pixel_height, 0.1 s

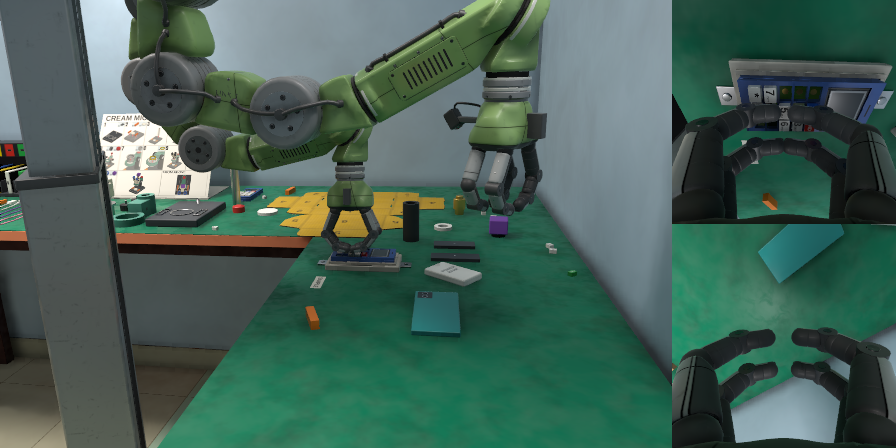R 216 198 736, 0 100 0, 70 0 72, 14, tips 18 -15 130, 18 15 130, -18 14 130, -18 -14 130. L 19 367 1086, -2 99 -15, 98 -1 -17, 5, tips 18 10 130, 18 -11 131, -18 -6 129, -18 7 129. Base. Camera 398, -1 27 96, 100 3 0

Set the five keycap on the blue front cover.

R499212200500500500501t500499500i500500500m500500500r500500500 L350252031500500500495t500498499i500503499m500502499r500498500 B500500500
